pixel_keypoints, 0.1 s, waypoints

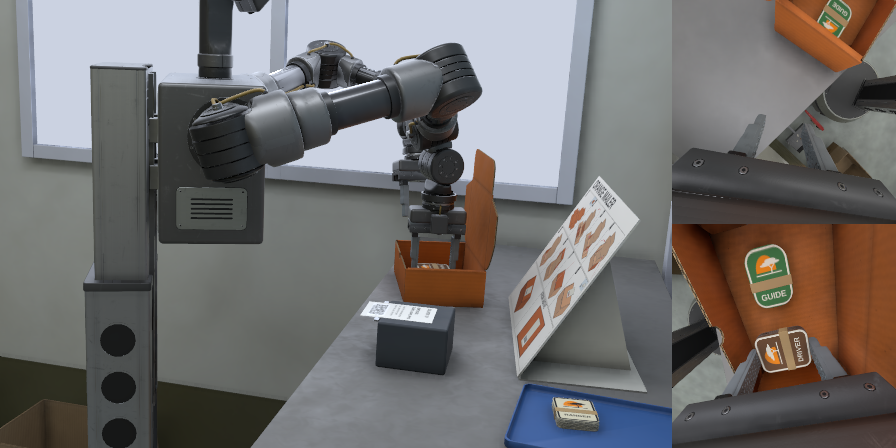R 197 86 1680, -5 98 21, 100 4 3, 65. L 194 -29 1972, 0 100 -6, -95 -2 -33, 50. Base. Camera 500, 4 -98 -22

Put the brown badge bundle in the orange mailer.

R600501503578585504614588504 L579406499566480499593480500 B500500500
